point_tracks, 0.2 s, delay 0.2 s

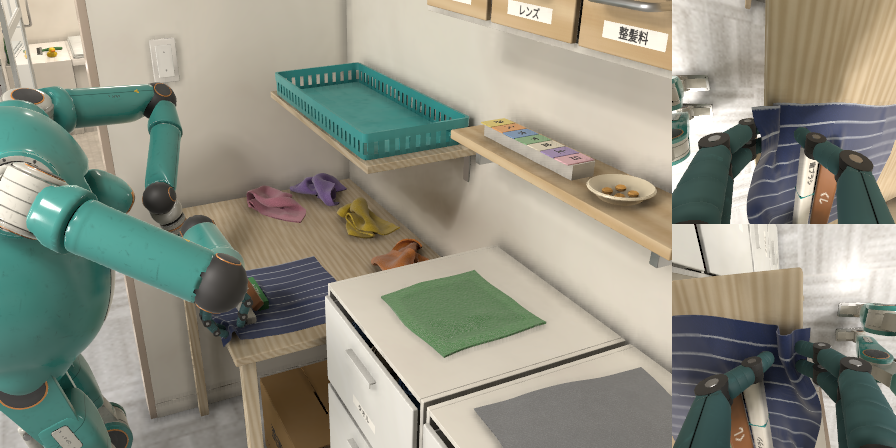R -224 217 1507, 20 85 49, -90 36 -25, 22, tips 0 -20 145, 12 20 146, -12 20 146. L -315 124 1693, 34 78 53, 85 -49 18, 21, tips 0 20 145, 12 -18 147, -12 -19 147. Base. Camera 868, -3 -90 -43
0: (214.4, 278.6, 1.449)
1: (239.7, 320.2, 1.513)
2: (221.2, 328.0, 1.502)
3: (0.000, -0.020, 0.145)
4: (0.012, 0.020, 0.146)
5: (-0.012, 0.020, 0.146)
10: (181.5, 236.3, 1.629)
11: (211.7, 270.2, 1.696)
12: (196.4, 278.9, 1.689)
13: (0.000, 0.020, 0.145)
14: (0.012, -0.018, 0.147)
15: (-0.012, -0.019, 0.147)
base: (0.000, 0.000, 0.000)

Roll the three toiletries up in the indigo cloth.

0: (214.7, 278.8, 1.450)
1: (236.4, 322.2, 1.512)
2: (221.7, 327.9, 1.503)
3: (0.000, -0.016, 0.145)
4: (0.012, 0.015, 0.146)
5: (-0.012, 0.016, 0.146)
10: (181.0, 236.8, 1.629)
11: (207.9, 272.6, 1.695)
12: (197.6, 278.3, 1.690)
13: (0.000, 0.014, 0.145)
14: (0.012, -0.012, 0.146)
15: (-0.012, -0.012, 0.146)
